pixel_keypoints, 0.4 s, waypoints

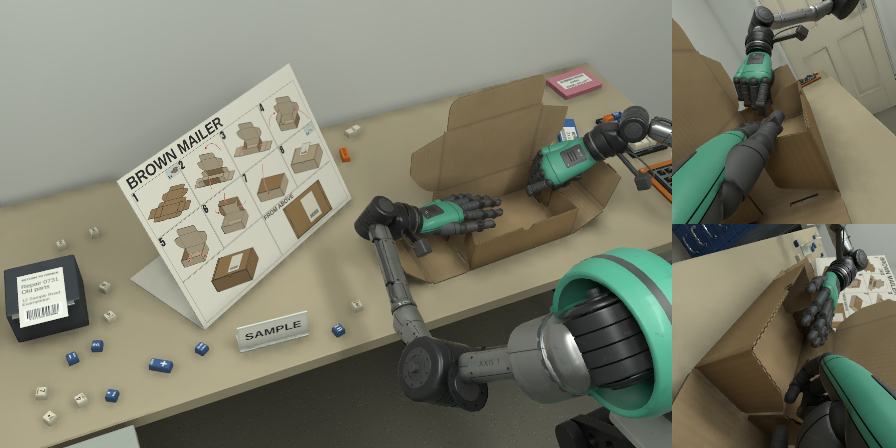R 409 -65 1556, -18 38 91, -92 25 -29, 13, tips 17 27 106, 17 67 108, 6 43 72, -10 41 63, -21 39 56. L 240 44 1493, 44 59 67, -75 66 -8, 28, tips 55 -104 74, 26 -140 102, 5 -153 102, -18 -145 98, -40 -123 84. Base. Camera 1089, 0 -71 -70

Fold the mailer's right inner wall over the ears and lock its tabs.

R743382475721425476709429477t500500500i500500500m500500501r500500502l500500503 L602480504616548503633527503t496499501i500498497m500500501r500500500l501501501 B500500500
